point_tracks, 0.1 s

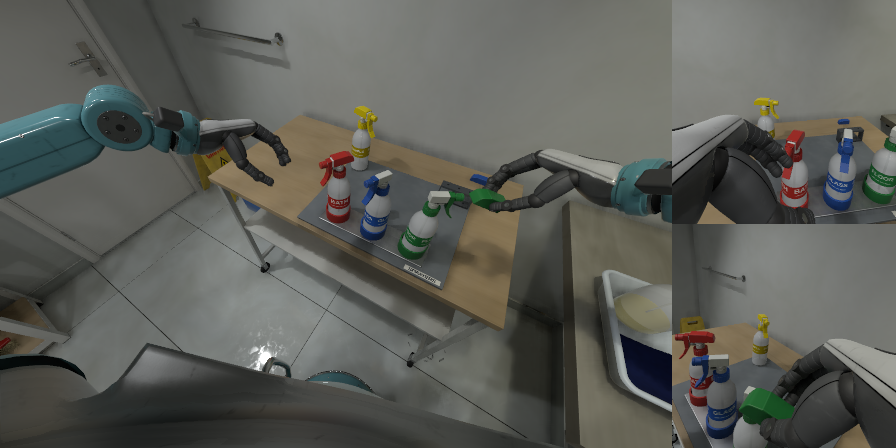R 275 -46 387, -55 39 74, 9 -85 52, 20, tips 16 29 124, 22 64 125, 4 65 125. L -118 -108 437, 63 60 49, -34 78 -52, 47, tips 15 -16 124, 21 -78 126, 4 -78 126. Base. Camera 1398, 0 -62 -78
0: (591.4, 153.3, 0.298)
1: (497.6, 205.8, 0.376)
2: (491.2, 187.4, 0.397)
3: (0.016, 0.029, 0.124)
4: (0.022, 0.064, 0.125)
5: (0.004, 0.065, 0.125)
10: (220.1, 116.4, 0.379)
11: (265.8, 179.3, 0.420)
12: (282.4, 156.7, 0.455)
13: (0.015, -0.016, 0.124)
14: (0.021, -0.078, 0.126)
15: (0.004, -0.078, 0.126)
base: (0.000, 0.000, 0.000)

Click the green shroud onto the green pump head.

0: (591.4, 151.1, 0.297)
1: (496.4, 200.9, 0.379)
2: (492.4, 189.5, 0.392)
3: (0.017, 0.048, 0.118)
4: (0.021, 0.054, 0.122)
5: (0.004, 0.058, 0.123)
10: (219.9, 116.4, 0.379)
11: (265.6, 179.4, 0.420)
12: (282.3, 156.7, 0.455)
13: (0.016, -0.016, 0.124)
